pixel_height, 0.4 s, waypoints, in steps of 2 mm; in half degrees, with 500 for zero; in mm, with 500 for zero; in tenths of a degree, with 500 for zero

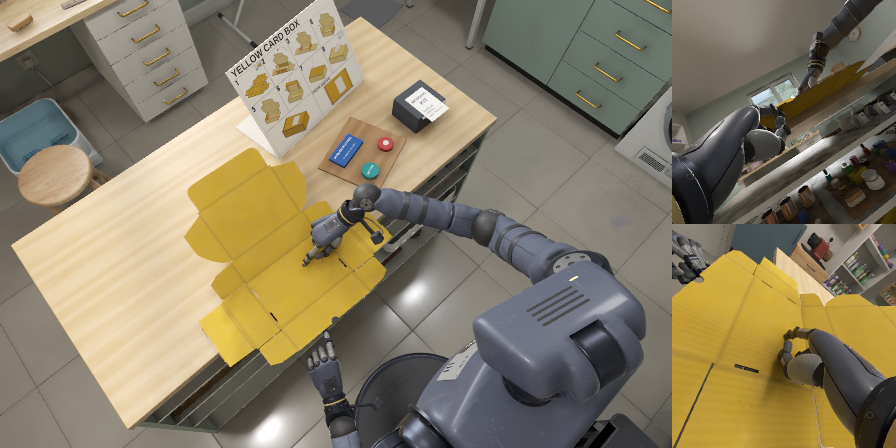R -45 1166 485, -12 99 -6, -90 -14 -42, 0, tips 33 78 94, 30 114 119, 6 40 64, -10 37 58, -22 37 54. L -50 1232 247, -28 42 86, 13 91 -40, 0, tips 33 -78 95, 28 -110 121, 6 -40 64, -10 -38 59, -22 -37 55. Base. Camera 2025, -1 90 44, 100 1 0

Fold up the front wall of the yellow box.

R324252423503500495500t500501500i498491503m500500500r500500500l500500500 L321341396500500500500t500500501i500499500m500500500r500500500l500500500 B500500500
